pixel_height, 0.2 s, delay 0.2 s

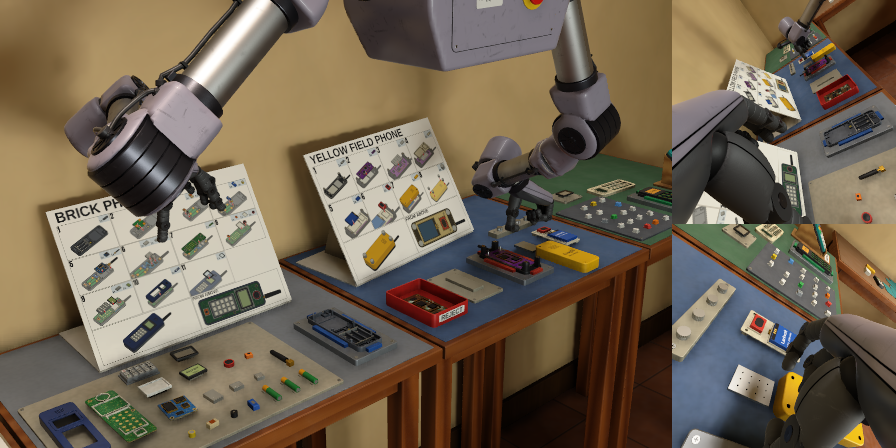R 414 708 1755, -1 100 1, 86 0 52, 30, tips 15 15 108, 24 77 109, 5 43 74, -11 40 66, -27 38 59. L -252 474 1260, 14 98 11, -64 17 -75, 96, tips 15 12 123, 26 -105 124, 5 -106 125, -16 -106 122, -40 -102 103. Base. Camera 767, -1 36 93, 100 3 0

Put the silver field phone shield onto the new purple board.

R525229058500500500501t500501500i500500500m500500500r500500500l500501500 L189218293t500500500m500500500 B512452499
